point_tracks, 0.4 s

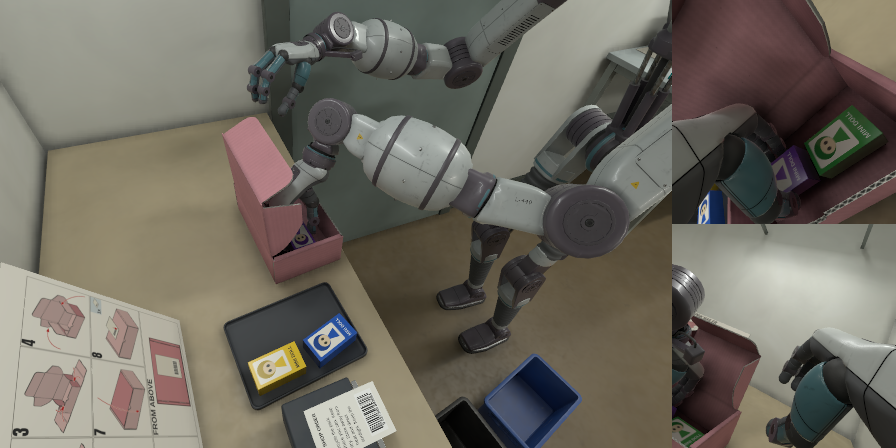R -144 -279 867, -41 91 11, -53 -13 -84, 52, tips 22 22 153, 30 94 154, 5 94 154. L -85 20 818, 13 78 61, 87 -39 31, 46, tips 21 -25 153, 30 -91 154, 6 -92 154. Base. Camera 1474, 7 -66 -75
0: (292.9, 50.2, 0.854)
1: (282.2, 106.7, 0.898)
2: (261.2, 93.9, 0.837)
3: (0.022, 0.022, 0.153)
4: (0.030, 0.094, 0.154)
5: (0.005, 0.094, 0.154)
10: (283.8, 185.2, 0.745)
11: (309.3, 226.1, 0.829)
12: (281.6, 238.2, 0.808)
13: (0.021, -0.025, 0.153)
14: (0.030, -0.091, 0.154)
15: (0.006, -0.092, 0.154)
base: (0.000, 0.000, 0.000)

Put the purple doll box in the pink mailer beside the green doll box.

0: (293.0, 50.3, 0.853)
1: (282.3, 106.7, 0.897)
2: (261.2, 94.0, 0.837)
3: (0.022, 0.021, 0.153)
5: (0.005, 0.095, 0.154)
10: (284.4, 189.2, 0.754)
11: (306.3, 230.6, 0.835)
12: (285.0, 239.9, 0.819)
13: (0.022, -0.029, 0.153)
14: (0.030, -0.087, 0.154)
15: (0.006, -0.090, 0.154)
